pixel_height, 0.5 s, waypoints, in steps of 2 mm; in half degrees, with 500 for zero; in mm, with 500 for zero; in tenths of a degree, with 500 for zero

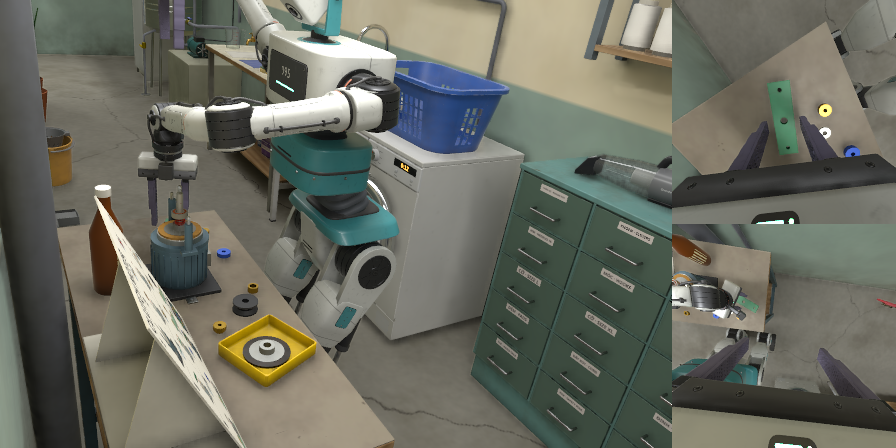R -390 227 1462, 0 100 0, -48 0 88, 128. L -340 621 1237, 0 100 0, 99 0 12, 58. Base. Camera 1432, 5 43 90, 99 -11 0

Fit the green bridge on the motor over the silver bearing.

R170037603 L169230392500501500500
